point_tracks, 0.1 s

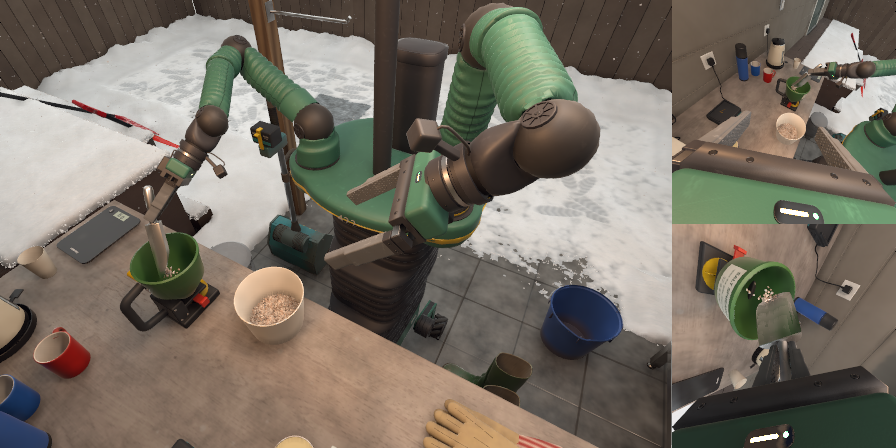R -429 -20 864, -53 85 0, 21 13 -97, 18. L 17 2 510, -71 31 63, 26 -72 64, 110. Base. Camera 1750, -6 -70 -71
0: (179.2, 171.3, 0.864)
1: (153.9, 213.8, 0.882)
2: (149.5, 215.5, 0.845)
10: (422.2, 193.0, 0.434)
11: (357.4, 192.7, 0.552)
12: (335.3, 261.3, 0.468)
base: (0.000, 0.000, 0.000)

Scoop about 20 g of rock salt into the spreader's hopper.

0: (180.7, 170.5, 0.878)
1: (153.1, 213.5, 0.873)
2: (152.4, 214.0, 0.854)
10: (422.0, 192.9, 0.434)
11: (357.3, 192.7, 0.552)
12: (335.2, 261.3, 0.468)
